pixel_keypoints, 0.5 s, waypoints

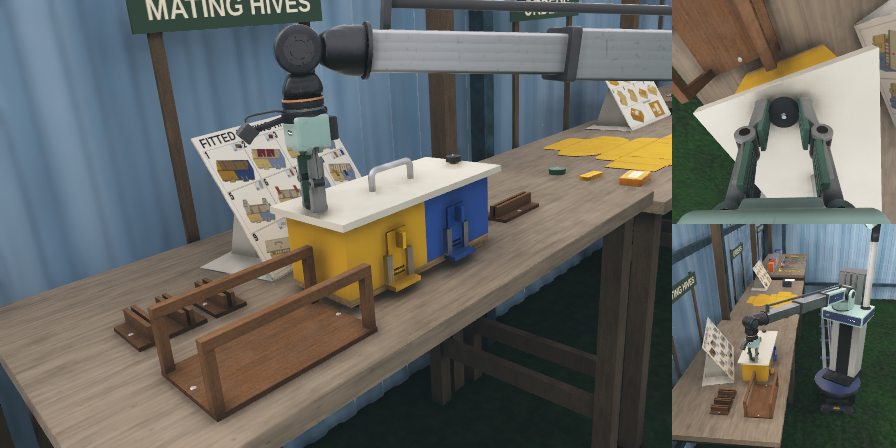R -35 -39 881, 10 95 31, -40 -25 88, 27. Camera 408, -10 -95 -31

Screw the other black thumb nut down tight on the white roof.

R469348500489466499467458500
